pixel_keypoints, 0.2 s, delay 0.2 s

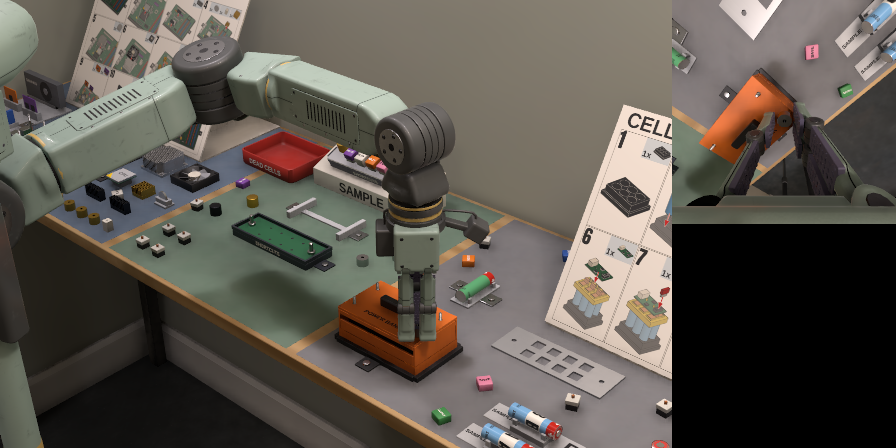R 99 117 1376, 4 87 49, -3 49 -87, 23. Base. Camera 856, -5 -87 -49

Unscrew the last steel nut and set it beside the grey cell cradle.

R579516500593632494565650507
